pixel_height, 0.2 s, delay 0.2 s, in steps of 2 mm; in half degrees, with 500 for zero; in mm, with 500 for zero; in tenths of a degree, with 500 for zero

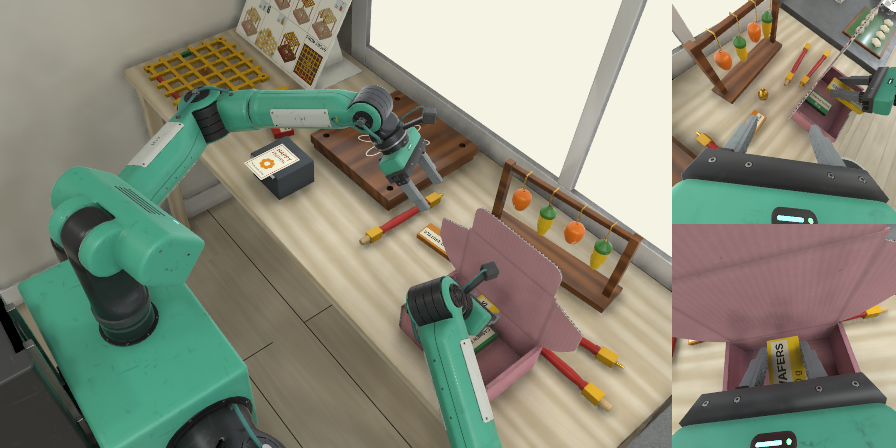R 277 1021 697, 56 71 43, 60 1 -80, 46. L 185 919 906, 58 76 -29, -39 -5 -92, 76. Base. Camera 1894, 0 75 67, 100 0 0

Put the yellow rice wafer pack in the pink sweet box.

R481307436500500500490 L432190457496532485500 B500500500
